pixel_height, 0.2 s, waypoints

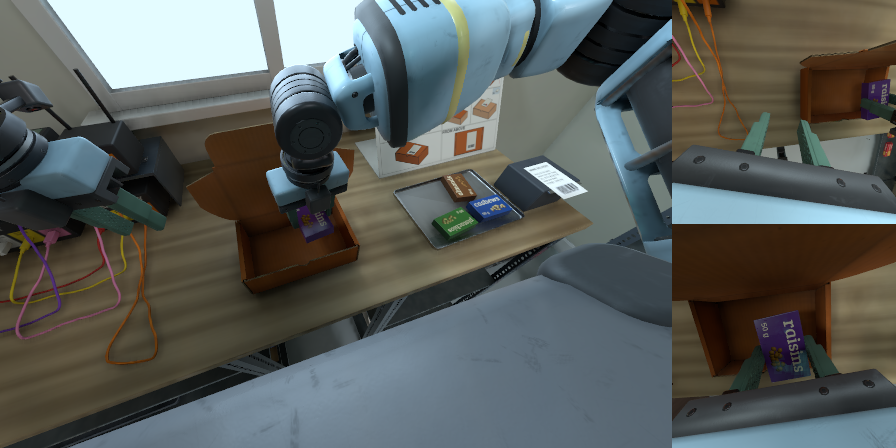R -47 327 267, -7 99 14, 90 0 44, 55. L -270 243 185, 12 97 19, 99 -14 8, 40. Base. Head -18 53. Camera 447, 0 80 60, 100 0 0

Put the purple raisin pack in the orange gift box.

R282222111500509501496 L137223203500500500500 E501500
